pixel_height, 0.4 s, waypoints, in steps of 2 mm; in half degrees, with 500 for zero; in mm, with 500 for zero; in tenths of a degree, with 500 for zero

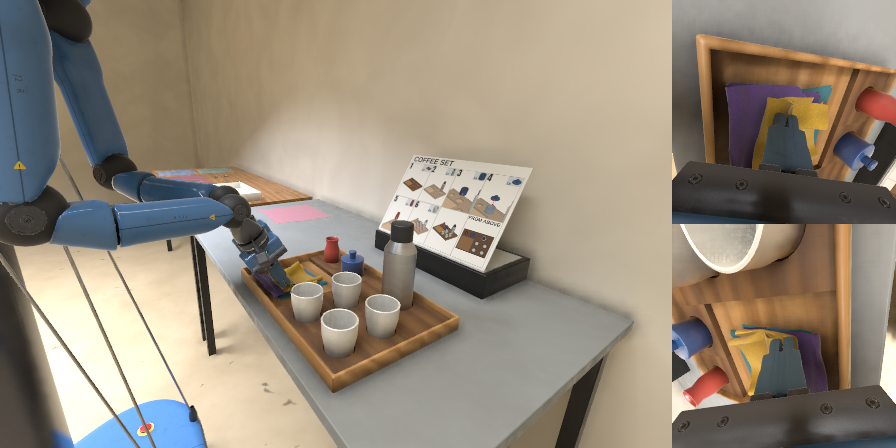R -127 376 723, 42 87 26, -73 49 -47, 2. L -172 373 817, 43 86 27, 73 -50 47, 2. Base. Camera 1233, 1 30 96, 100 -2 0

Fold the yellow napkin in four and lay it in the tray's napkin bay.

R285273437497500503499 L273257438497500504498 B500500500
